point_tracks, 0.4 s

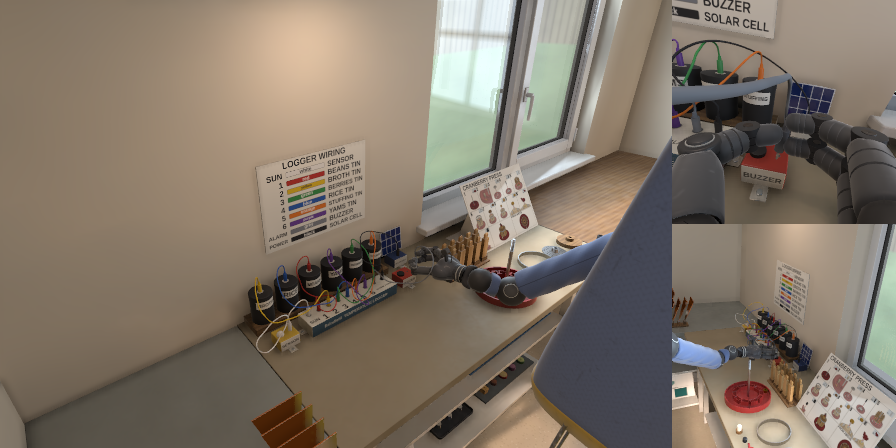R 285 123 1531, -66 -21 72, 73 -42 54, 1, tips 0 -13 158, 15 11 159, -15 11 160. Base. Camera 937, -3 -89 -46
0: (441.6, 266.5, 1.445)
1: (412.0, 258.3, 1.526)
2: (415.7, 255.6, 1.537)
3: (0.000, -0.013, 0.158)
4: (0.015, 0.011, 0.159)
5: (-0.015, 0.011, 0.160)
base: (0.000, 0.000, 0.000)

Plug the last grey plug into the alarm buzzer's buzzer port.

0: (435.2, 268.0, 1.470)
1: (406.6, 258.1, 1.550)
2: (410.2, 256.0, 1.561)
3: (0.000, 0.004, 0.147)
4: (0.015, -0.002, 0.152)
5: (-0.015, -0.006, 0.151)
base: (0.000, 0.000, -0.001)
